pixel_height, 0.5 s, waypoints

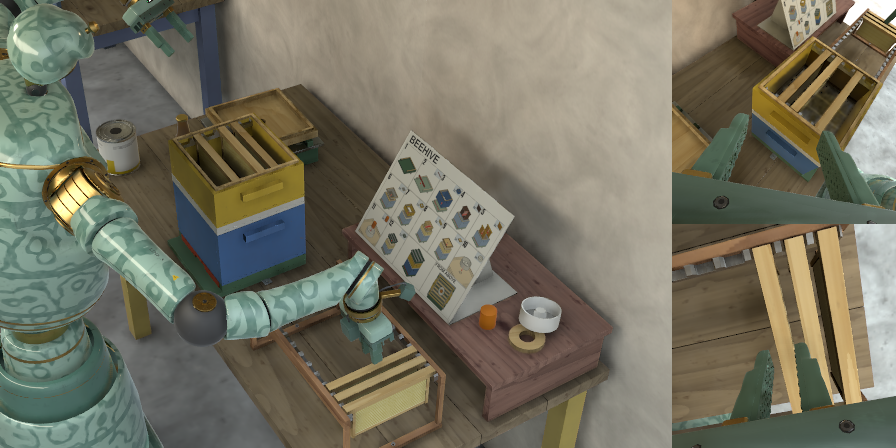R 68 1467 1400, 14 99 8, 52 0 -86, 20. L -350 1206 2091, 67 64 -38, -49 0 -87, 62. Base. Camera 1664, 0 64 77, 100 0 0

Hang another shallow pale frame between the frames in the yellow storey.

R371366156500500500500 L177042458 B500500500
